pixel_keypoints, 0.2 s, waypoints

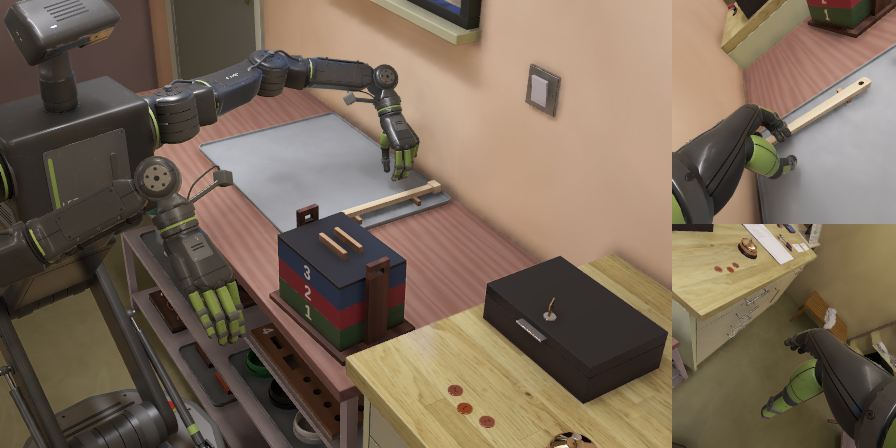R -184 136 1343, -1 84 54, 65 41 -64, 96, tips 15 -12 123, 21 106 124, 4 106 125, -13 107 122, -28 104 102. L 137 -128 2143, -7 86 50, -50 -46 73, 30, tips 15 -25 124, 24 -69 125, 6 -69 125, -10 -40 66, -21 -39 59. Base. Camera 1108, 0 -84 -54

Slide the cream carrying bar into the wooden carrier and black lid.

R373534500358604500400658500t500500500 L559353500549415499559426501t500500500i500500500m500500500r500500500l500500500 B538494499
